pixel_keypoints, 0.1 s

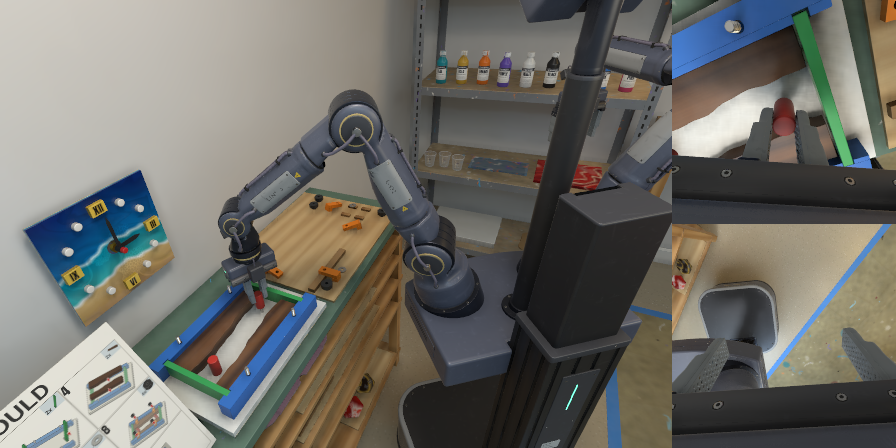R 660 -250 1097, 7 83 56, 98 -17 12, 110. L -187 170 938, 8 82 56, 82 -38 44, 20. Base. Camera 1591, -7 -83 -56

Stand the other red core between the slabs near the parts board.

R745301500 L412549504426603499419610508 B500500500
